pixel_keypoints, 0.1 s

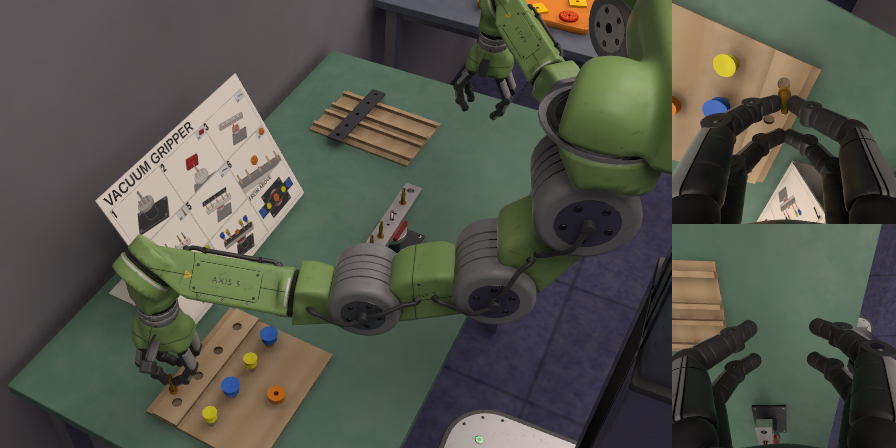R 316 -256 1638, -1 70 71, 89 33 -32, 47, tips 18 -32 146, 18 31 146, -18 31 146, -18 -32 146. L -264 237 1237, -1 70 71, -99 -10 9, 3, tips 18 9 146, 18 -9 146, -18 -4 146, -18 7 145. Base. Camera 1130, 0 -70 -71

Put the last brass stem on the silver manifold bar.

R653251500631316499657327501t500499500i500500500m500500500r500500500 L328649500334715500344716500t500490496i500516492m500516491r500485492 B500500500
